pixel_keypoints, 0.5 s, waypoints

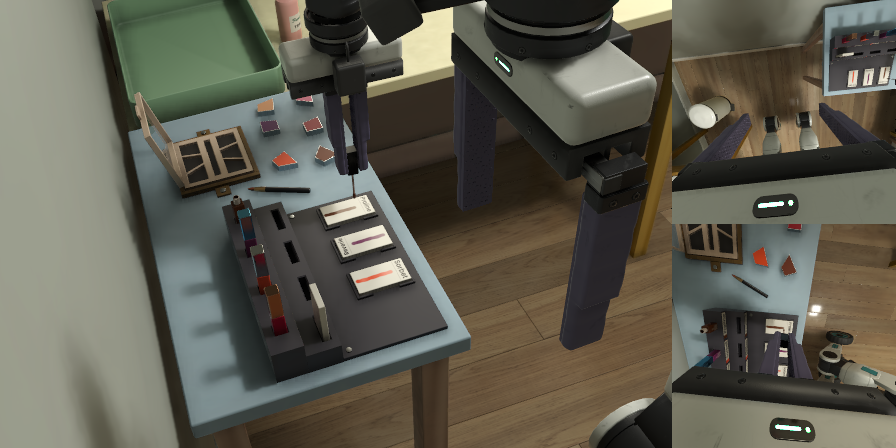R 19 -79 969, 9 73 68, 96 -24 13, 13. L 125 19 524, 9 73 68, -34 -62 71, 128. Base. Camera 691, -9 -73 -68

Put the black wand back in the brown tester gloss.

R452215436453356442477348441 L700317500 B500500500
